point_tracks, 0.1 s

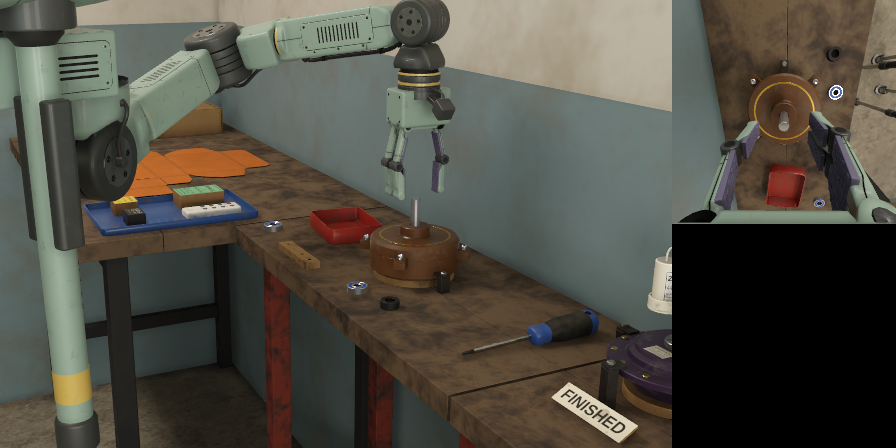R 125 -62 1385, 1 96 29, -91 13 -40, 62. Base. Camera 1282, 0 -96 -28
0: (417.5, 105.2, 1.351)
1: (438.7, 179.9, 1.402)
2: (392.4, 185.6, 1.368)
base: (0.000, 0.000, 0.000)

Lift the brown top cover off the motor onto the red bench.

0: (416.5, 129.4, 1.363)
1: (437.1, 202.5, 1.414)
2: (391.3, 208.6, 1.381)
